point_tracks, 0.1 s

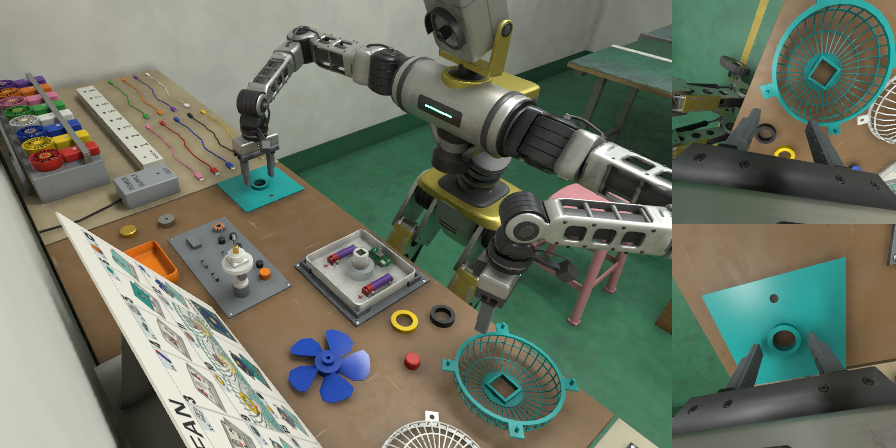R -207 -128 1264, -2 79 62, -78 37 -50, 63. L 269 154 817, -2 79 62, -60 49 -64, 64. Base. Camera 718, 2 -79 -62
0: (254.1, 135.2, 1.190)
1: (271.2, 170.4, 1.285)
2: (244.5, 180.4, 1.244)
10: (506.7, 260.9, 0.743)
11: (480.1, 326.8, 0.790)
12: (498.7, 297.6, 0.844)
base: (0.000, 0.000, 0.000)

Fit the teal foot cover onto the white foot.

0: (254.4, 140.6, 1.199)
1: (271.3, 175.3, 1.294)
2: (244.8, 185.3, 1.252)
